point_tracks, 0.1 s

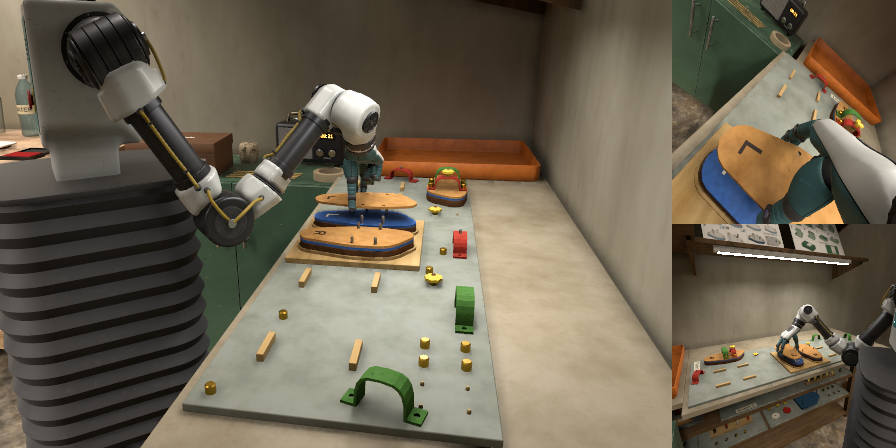R 43 -57 1215, 0 94 33, 18 -33 93, 91, tips 15 -7 124, 24 98 126, 6 101 125, -10 43 56, -22 42 51. Base. Camera 429, -1 -94 -33
0: (355.4, 142.1, 1.176)
1: (351.1, 204.3, 1.164)
2: (358.4, 189.8, 1.267)
3: (0.015, -0.007, 0.124)
4: (0.024, 0.098, 0.126)
5: (0.006, 0.101, 0.125)
6: (-0.010, 0.043, 0.056)
7: (-0.022, 0.042, 0.051)
base: (0.000, 0.000, 0.000)

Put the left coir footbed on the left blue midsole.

0: (355.2, 145.2, 1.163)
1: (350.9, 207.1, 1.159)
2: (357.3, 194.1, 1.248)
3: (0.015, 0.013, 0.127)
4: (0.023, 0.089, 0.127)
5: (0.006, 0.090, 0.125)
6: (-0.011, 0.043, 0.056)
7: (-0.021, 0.042, 0.051)
